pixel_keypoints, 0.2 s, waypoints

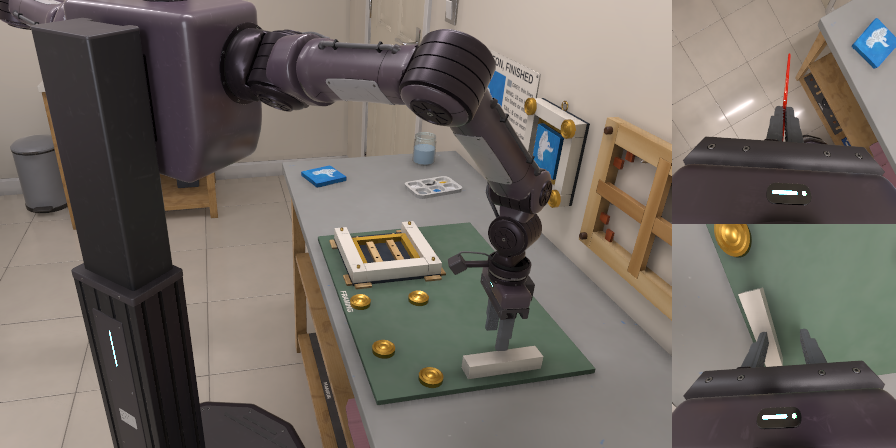R 285 194 1043, -1 88 47, -8 -47 88, 46. L -371 -266 1603, 15 62 77, 92 19 -34, 3. Base. Camera 725, 1 -88 -47

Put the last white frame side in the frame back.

R678593475676698476659661476 L348301500366354501361352499
